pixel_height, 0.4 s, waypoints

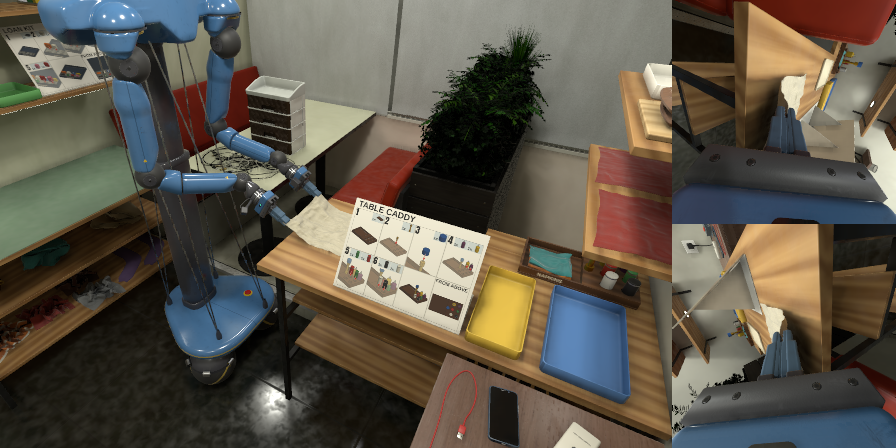R -174 844 1258, 76 50 -41, -44 86 25, 2. L -61 841 1461, 76 50 -41, 44 -86 -24, 2. Base. Camera 915, 1 56 83, 100 -2 0

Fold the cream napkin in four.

R282206151499500500498 L316180153500500500498 B500500500
